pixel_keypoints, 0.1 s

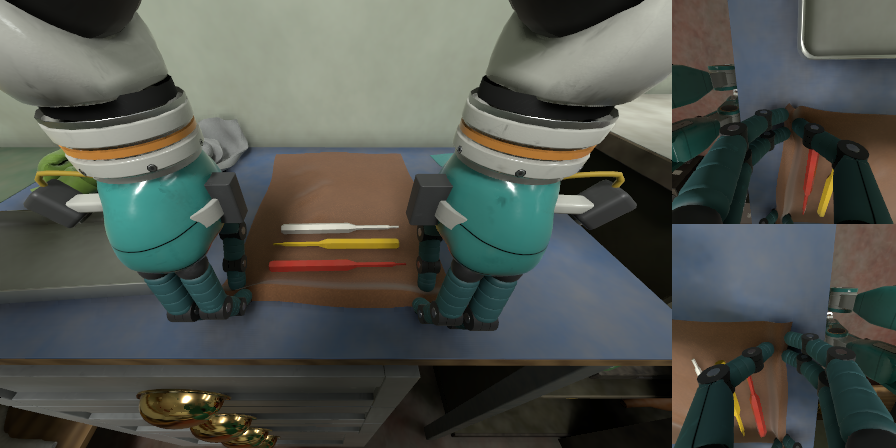R 94 71 231, 0 74 68, 0 68 -74, 9, tips 0 -20 145, 12 9 147, -12 4 147. L -103 69 234, 0 73 69, 0 -69 73, 2, tips 0 17 145, 12 -3 146, -12 0 145. Base. Head 0 43. Camera 1049, 0 -73 -68

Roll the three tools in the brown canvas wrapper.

R645459520591593500597621530t500522491i500483492m500484491 L338457507397591497392615512t500480492i500515492m500512494 B500500500
